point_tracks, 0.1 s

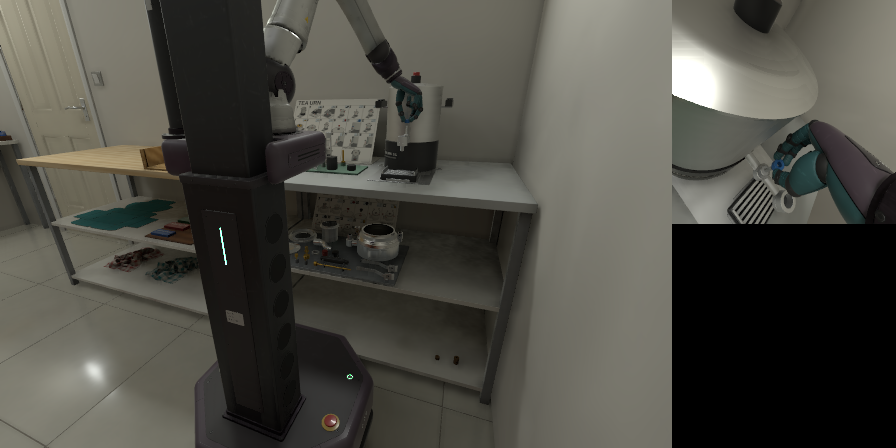R 250 -368 1087, 2 93 37, 100 -1 -2, 10, tips 15 32 124, 24 58 126, 6 57 125, -10 42 57, -22 41 53. Base. Camera 1044, -2 -93 -37
0: (409.2, 79.4, 1.043)
1: (402.4, 117.3, 1.087)
2: (411.1, 117.2, 1.087)
3: (0.015, 0.032, 0.124)
4: (0.024, 0.058, 0.126)
5: (0.006, 0.057, 0.125)
6: (-0.010, 0.042, 0.057)
7: (-0.022, 0.041, 0.053)
base: (0.000, 0.000, 0.000)

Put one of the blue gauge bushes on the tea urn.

0: (408.9, 80.2, 1.041)
1: (403.5, 118.1, 1.088)
2: (409.3, 118.0, 1.088)
3: (0.017, 0.042, 0.122)
4: (0.022, 0.050, 0.124)
5: (0.006, 0.055, 0.124)
7: (-0.021, 0.041, 0.053)
